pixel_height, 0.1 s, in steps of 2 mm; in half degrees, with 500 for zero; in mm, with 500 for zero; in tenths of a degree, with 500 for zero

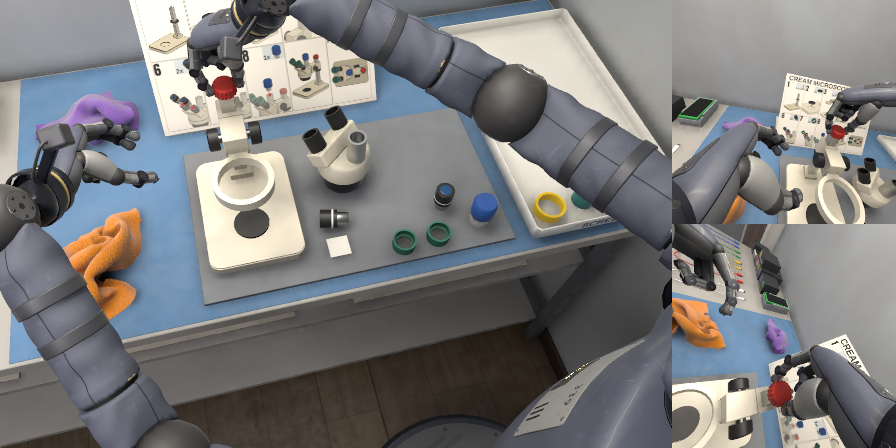R -154 627 616, 0 100 0, -92 0 40, 6, tips -3 32 124, 31 62 125, 7 45 69, -10 42 62, -22 41 55. L -254 624 476, 63 67 39, 53 0 -85, 56, tips 15 -12 124, 24 -82 125, 7 -82 125, -10 -40 66, -21 -39 59. Base. Camera 1671, 2 86 52, 100 -2 0

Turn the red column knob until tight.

R223084522500500500494t515509499i493490496m500500499r500500499l500500500 L137157523500500500501t500500500i500500500m500500500r500500500l500500500 B500500500
